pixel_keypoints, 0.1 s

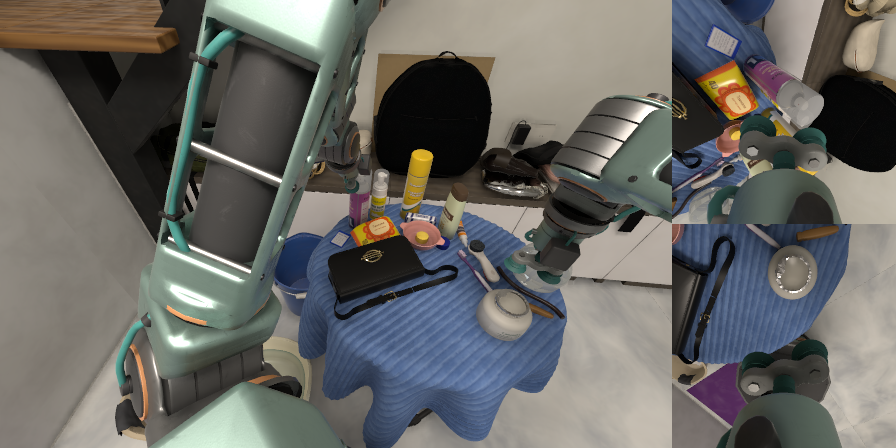R 308 73 475, 0 71 70, 91 30 -30, 40. L 40 -108 681, 22 16 96, 15 -98 13, 40. Camera 1176, 0 -72 -70

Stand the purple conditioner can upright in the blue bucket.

R735484499 L508389511519407510516444505
